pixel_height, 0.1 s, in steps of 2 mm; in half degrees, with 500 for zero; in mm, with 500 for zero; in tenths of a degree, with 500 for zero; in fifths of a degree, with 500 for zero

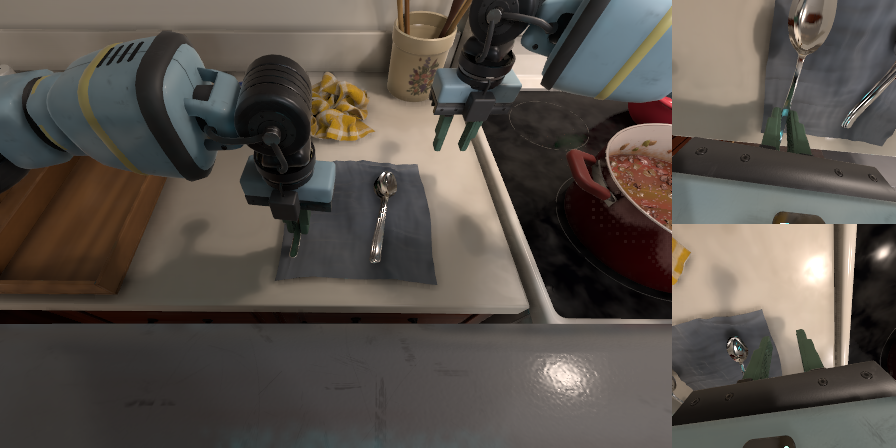R 203 354 398, 0 100 -1, 100 0 1, 35. L -59 384 245, 0 100 -1, 99 0 -11, 10. Base. Head 0 57. Camera 1360, 0 84 54, 100 0 0

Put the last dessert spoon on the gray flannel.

R450141503500500500500 L323221489501503500498 B500500500
